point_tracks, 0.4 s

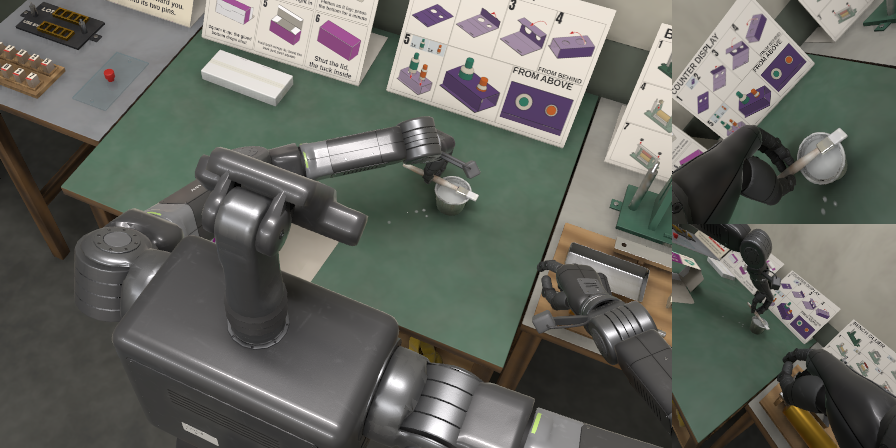R 360 131 1197, -9 41 91, 2 -91 41, 0, tips 32 78 95, 29 110 121, 5 40 64, -10 38 59, -22 37 54. L 193 -101 1452, -8 55 83, -52 69 -50, 9, tips 15 -34 124, 24 -58 126, 6 -57 126, -9 -40 60, -21 -40 54. Base. Camera 1976, 1 -59 -81
0: (580.8, 277.4, 1.088)
1: (552.8, 307.7, 1.193)
2: (551.5, 296.2, 1.201)
3: (0.032, 0.078, 0.095)
4: (0.029, 0.110, 0.121)
5: (0.005, 0.040, 0.064)
6: (-0.010, 0.038, 0.059)
7: (-0.022, 0.037, 0.054)
10: (443.1, 134.0, 1.352)
11: (427.5, 177.6, 1.444)
12: (434.1, 168.1, 1.459)
13: (0.015, -0.034, 0.124)
14: (0.024, -0.058, 0.126)
15: (0.006, -0.057, 0.126)
16: (-0.009, -0.040, 0.060)
17: (-0.021, -0.040, 0.054)
base: (0.000, 0.000, 0.000)

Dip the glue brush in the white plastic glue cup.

0: (580.8, 277.4, 1.088)
1: (552.8, 307.7, 1.193)
2: (551.6, 296.2, 1.201)
3: (0.033, 0.078, 0.095)
10: (443.1, 134.1, 1.352)
11: (426.9, 178.5, 1.443)
12: (434.7, 167.3, 1.461)
13: (0.015, -0.031, 0.124)
14: (0.024, -0.060, 0.126)
15: (0.006, -0.059, 0.126)
16: (-0.010, -0.040, 0.062)
17: (-0.021, -0.039, 0.054)
